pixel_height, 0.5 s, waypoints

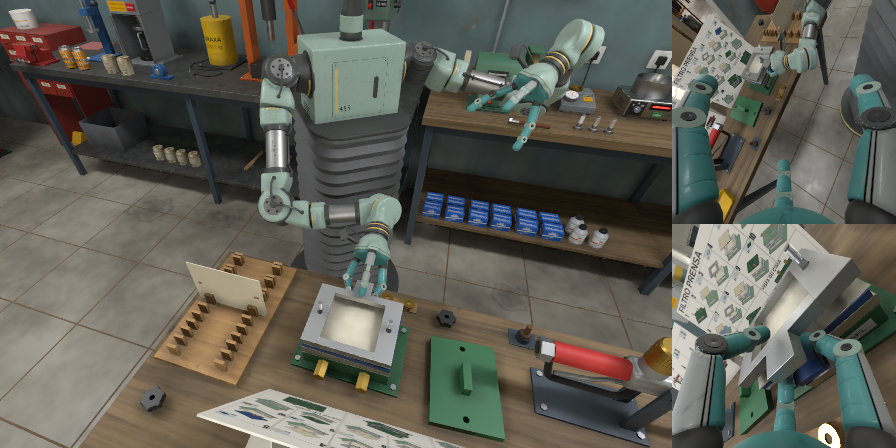R 59 639 488, -27 32 -91, -2 94 33, 26, tips 0 -26 146, 14 15 144, -12 11 144. L 379 344 763, -70 61 -38, -48 0 88, 142, tips 0 82 147, 71 -41 147, -71 -41 147. Base. Camera 747, 0 66 75, 100 0 0

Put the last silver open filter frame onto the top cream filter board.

R362291101500500500526t500496501i515499502m479507503 L498119403 B500500500
